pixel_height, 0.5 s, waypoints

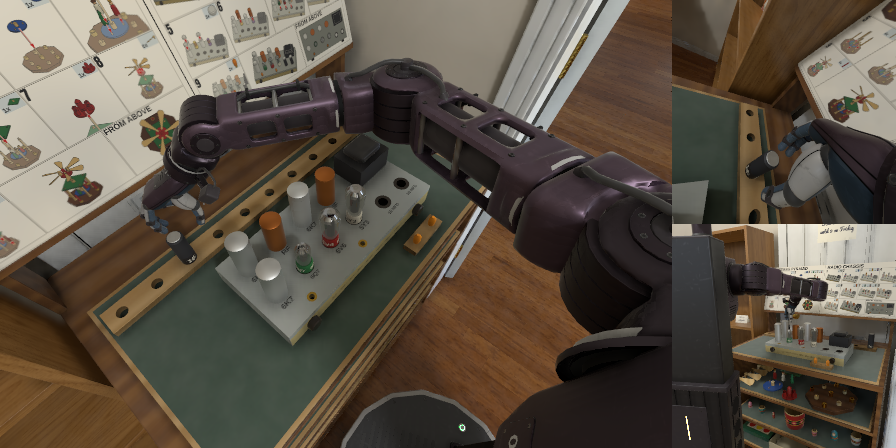R -265 476 328, 1 100 0, -98 1 -18, 47, tips 12 9 105, 20 69 106, 5 70 105, -9 34 55, -18 33 50. Base. Camera 614, -1 83 56, 100 1 0

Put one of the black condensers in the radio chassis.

R166228125501501501499t500500500m500500500r500500500l500500500 B500500500
